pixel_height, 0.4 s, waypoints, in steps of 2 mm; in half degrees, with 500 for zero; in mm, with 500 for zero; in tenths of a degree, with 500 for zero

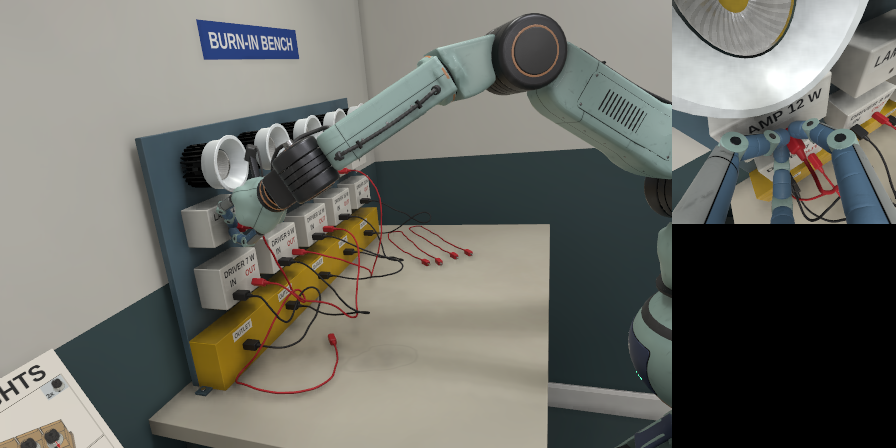R -213 215 854, -62 43 65, 74 60 31, 2, tips 0 -2 142, 13 7 145, -11 3 145. Base. Camera 1298, -3 27 96, 99 13 0

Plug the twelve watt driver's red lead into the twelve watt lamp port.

R233224540500500500512t500512492i473484481m527488481 B500500500
